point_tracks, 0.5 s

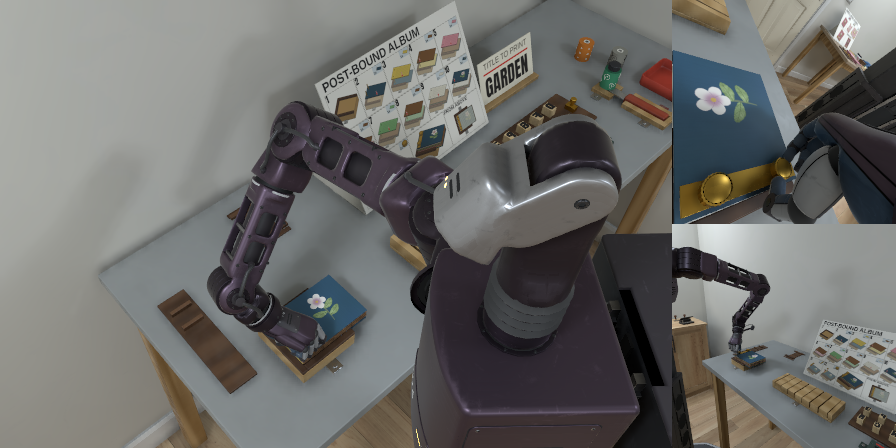R -62 213 1175, 0 65 76, 99 9 -8, 9, tips 14 23 90, 15 54 92, 5 36 62, -8 33 55, -18 33 50. Base. Camera 1895, 0 -64 -77
0: (296.0, 307.6, 1.084)
1: (290.9, 345.0, 1.176)
2: (307.6, 346.8, 1.174)
3: (0.014, 0.023, 0.090)
4: (0.015, 0.054, 0.092)
5: (0.005, 0.036, 0.062)
6: (-0.008, 0.033, 0.055)
7: (-0.018, 0.033, 0.050)
base: (0.000, 0.000, 0.000)

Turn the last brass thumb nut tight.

0: (295.3, 307.7, 1.084)
1: (295.3, 341.8, 1.181)
2: (301.7, 350.1, 1.171)
3: (0.015, 0.030, 0.088)
4: (0.016, 0.046, 0.089)
5: (0.006, 0.036, 0.056)
6: (-0.008, 0.033, 0.051)
7: (-0.017, 0.033, 0.046)
